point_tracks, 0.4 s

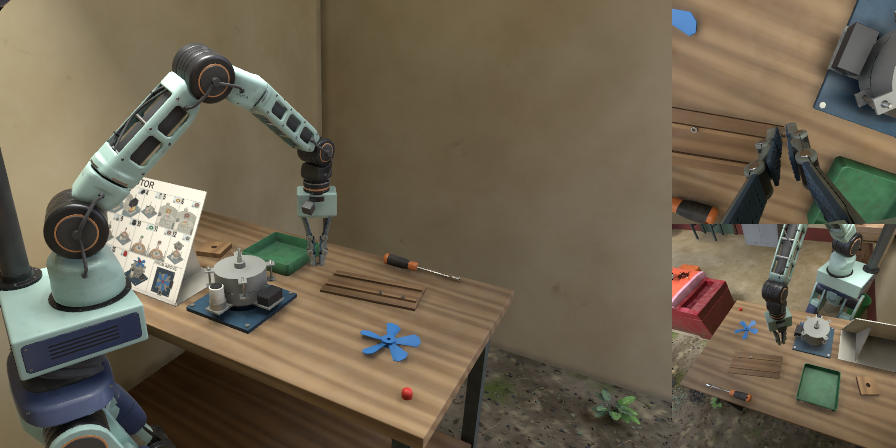R -47 84 1399, 0 92 40, -100 2 -6, 9. Base. Camera 742, 0 -92 -39
0: (315.8, 212.3, 1.352)
1: (322.2, 255.9, 1.400)
2: (310.7, 256.2, 1.398)
base: (0.000, 0.000, 0.000)

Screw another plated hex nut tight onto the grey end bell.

0: (296.6, 205.9, 1.339)
1: (302.1, 248.8, 1.394)
2: (293.4, 251.9, 1.378)
